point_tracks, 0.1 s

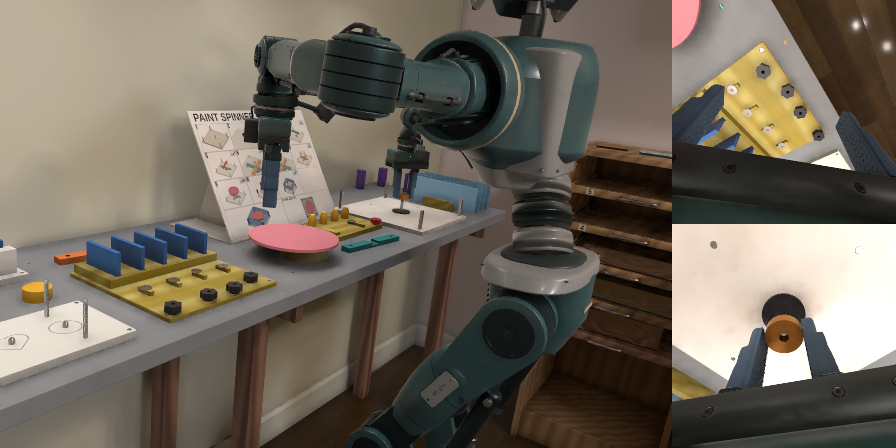R 185 -84 1671, -10 96 26, -90 3 -43, 34. L -109 -53 982, -11 96 26, 14 27 -95, 110. Base. Camera 389, 10 -96 -25
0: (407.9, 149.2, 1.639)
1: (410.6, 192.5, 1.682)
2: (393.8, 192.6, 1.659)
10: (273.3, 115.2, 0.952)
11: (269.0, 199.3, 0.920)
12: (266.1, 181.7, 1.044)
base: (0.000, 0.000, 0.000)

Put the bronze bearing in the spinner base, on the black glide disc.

0: (407.5, 152.2, 1.641)
1: (408.7, 195.3, 1.682)
2: (394.9, 195.4, 1.663)
10: (273.4, 115.2, 0.951)
11: (269.0, 199.3, 0.920)
12: (266.1, 181.8, 1.044)
